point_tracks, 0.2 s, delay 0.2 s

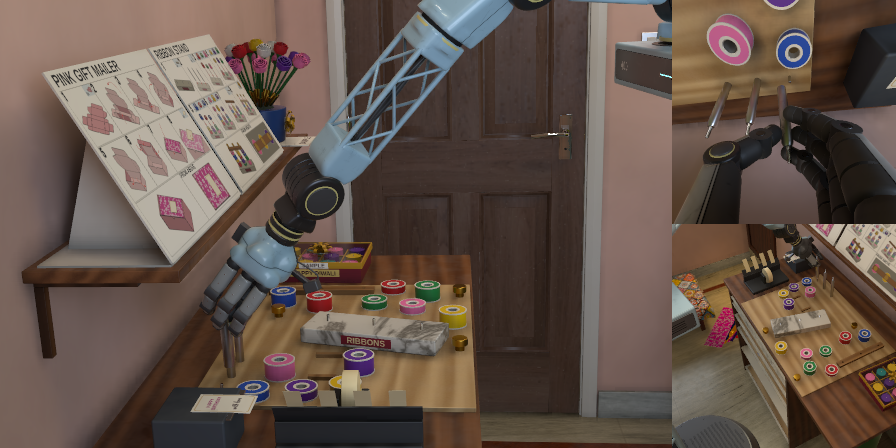R -183 152 1567, -53 76 37, -32 22 -92, 10, tips 0 -14 174, 30 7 175, 0 19 179, -30 7 175. Camera 680, -4 -97 -25
0: (262.1, 259.9, 1.523)
1: (230.3, 310.6, 1.581)
2: (222.6, 316.2, 1.553)
3: (0.000, -0.014, 0.174)
4: (0.030, 0.007, 0.175)
5: (0.000, 0.019, 0.179)
6: (-0.030, 0.007, 0.175)

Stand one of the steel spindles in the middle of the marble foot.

0: (310.9, 235.1, 1.576)
1: (277.4, 285.8, 1.629)
2: (273.0, 289.1, 1.611)
3: (0.000, -0.008, 0.172)
4: (0.030, 0.008, 0.176)
5: (0.000, 0.006, 0.175)
6: (-0.030, 0.008, 0.176)
